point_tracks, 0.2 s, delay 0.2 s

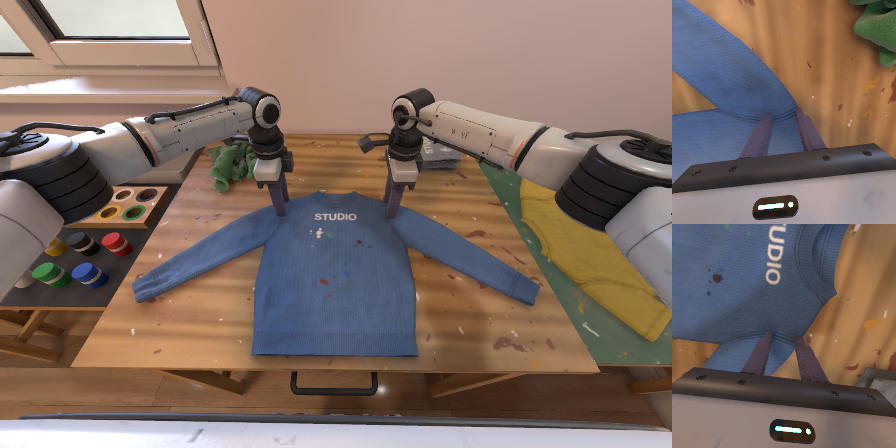R 143 -46 647, 0 64 77, 1 -77 64, 42. L -141 -49 647, 0 64 77, 1 -77 64, 42. Base. Camera 1305, 0 -64 -77
0: (397.3, 169.4, 0.555)
1: (390.0, 214.4, 0.628)
2: (387.0, 197.5, 0.667)
10: (273.1, 168.2, 0.555)
11: (283.8, 196.6, 0.667)
12: (280.4, 213.4, 0.628)
base: (0.000, 0.000, 0.000)

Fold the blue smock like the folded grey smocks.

0: (396.9, 170.8, 0.557)
1: (389.6, 214.7, 0.632)
2: (386.9, 199.1, 0.668)
10: (273.4, 169.5, 0.558)
11: (283.8, 198.0, 0.669)
12: (280.7, 213.7, 0.632)
